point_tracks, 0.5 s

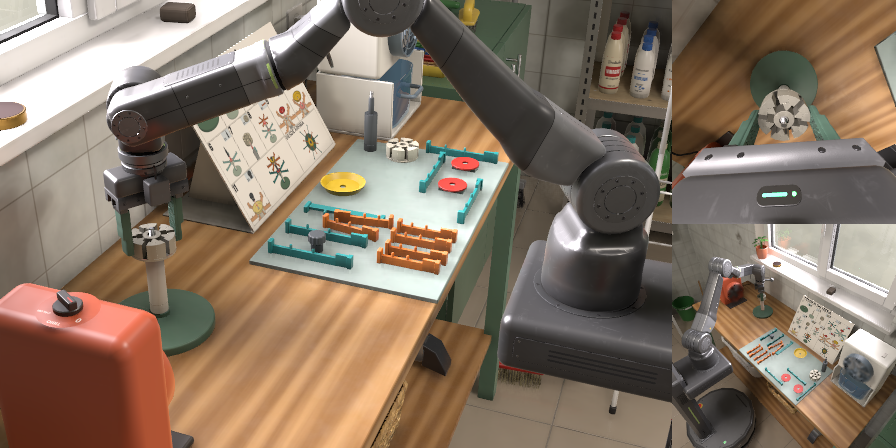R -274 22 1400, -1 87 49, 81 -28 51, 68. Base. Camera 859, 1 -87 -49
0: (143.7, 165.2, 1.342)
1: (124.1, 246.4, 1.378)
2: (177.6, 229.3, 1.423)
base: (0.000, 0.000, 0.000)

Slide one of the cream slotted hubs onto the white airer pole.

0: (145.3, 169.5, 1.346)
1: (121.1, 251.6, 1.378)
2: (182.1, 231.9, 1.431)
